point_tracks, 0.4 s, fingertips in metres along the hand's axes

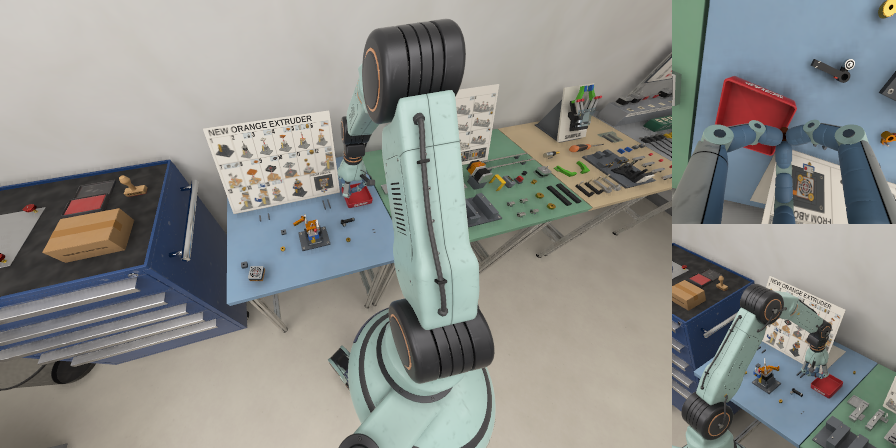R 52 -118 830, 0 57 82, -99 12 -9, 5, tips 0 -11 133, 10 6 133, -9 5 132. Base. Camera 678, 0 -58 -82
0: (351.2, 165.7, 0.732)
1: (352.5, 190.7, 0.831)
2: (345.8, 191.4, 0.829)
3 thumb: (0.000, -0.011, 0.133)
4 index: (0.010, 0.006, 0.133)
5 middle: (-0.009, 0.005, 0.132)
base: (0.000, 0.000, 0.000)

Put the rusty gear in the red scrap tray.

0: (356.2, 165.3, 0.760)
1: (356.6, 189.3, 0.860)
2: (350.9, 190.1, 0.857)
3 thumb: (0.000, -0.009, 0.132)
4 index: (0.008, 0.004, 0.132)
5 middle: (-0.008, 0.004, 0.132)
